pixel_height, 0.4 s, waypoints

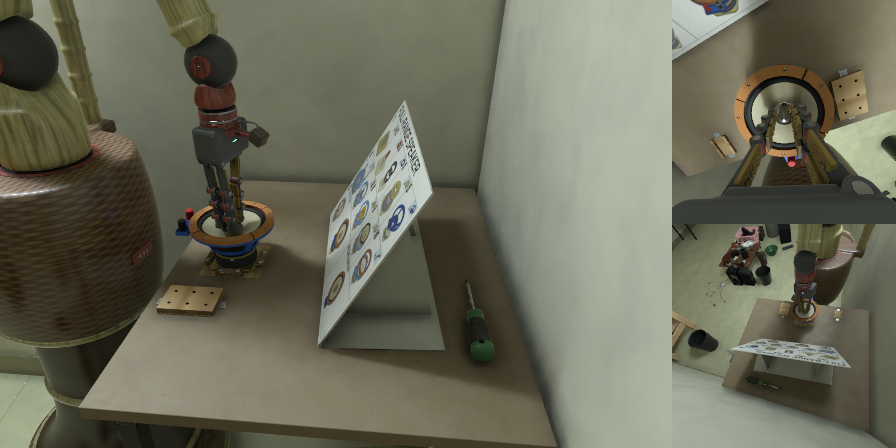R -196 441 810, 1 100 0, -42 0 -91, 24. Camera 539, 0 49 87, 100 1 0

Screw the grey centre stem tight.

R231215098500500500484
